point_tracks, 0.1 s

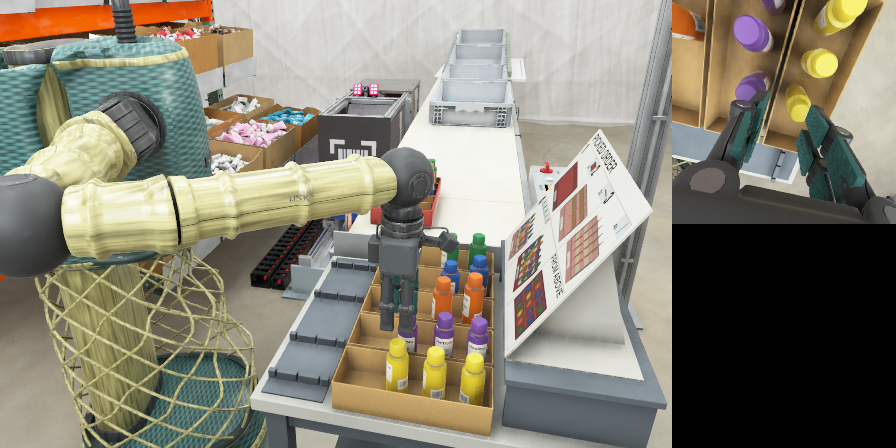R 102 143 854, 2 91 42, -26 41 -87, 42. Base. Camera 631, -2 -91 -41
0: (400.3, 245.2, 0.804)
1: (401.1, 301.0, 0.881)
2: (395.0, 322.2, 0.828)
base: (0.000, 0.000, 0.000)

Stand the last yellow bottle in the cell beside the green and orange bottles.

0: (399.9, 251.9, 0.792)
1: (400.8, 308.2, 0.869)
2: (394.6, 330.0, 0.815)
